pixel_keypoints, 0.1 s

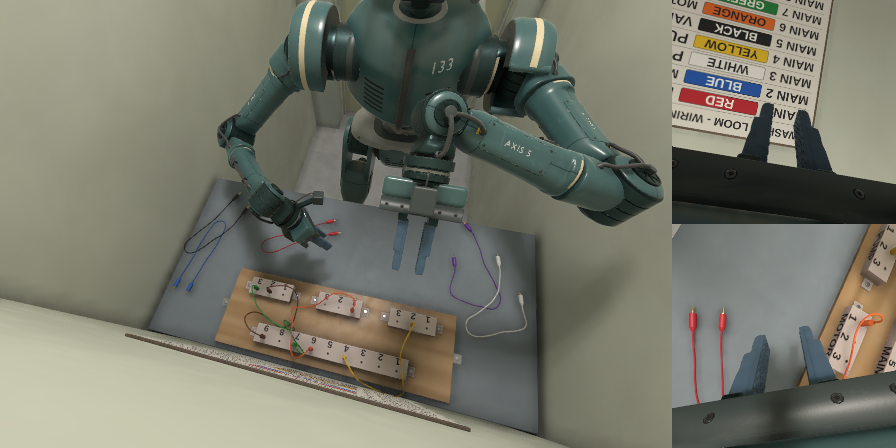R -32 42 837, 56 45 69, 37 61 -70, 32. L 106 57 471, -16 97 17, 97 19 -17, 22. Base. Camera 906, -6 -43 -90

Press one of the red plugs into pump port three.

R456487544487498535492521541 L587435500 B500500500
